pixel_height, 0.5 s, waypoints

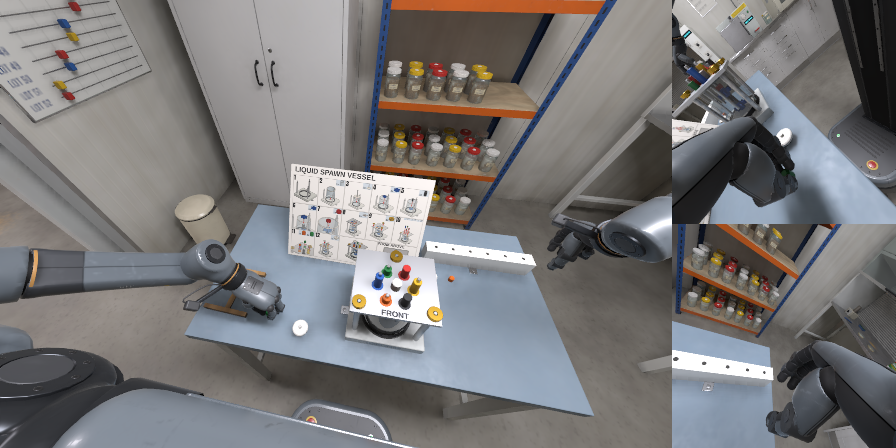R 506 452 307, 0 100 -1, 64 1 77, 41, tips 17 18 123, 26 75 125, 6 75 124, -13 40 66. L -180 621 243, 0 100 0, -97 0 23, 6, tips 17 -32 124, 24 -55 124, 6 -56 125, -13 -41 62. Base. Head 10 48. Camera 672, 0 74 67, 100 0 0

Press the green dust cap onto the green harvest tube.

R555255220500500500501t500500500i500500500m500500499r500500500 L295289155500524500494t500485495i499508497m500510495r500499495 B500500500
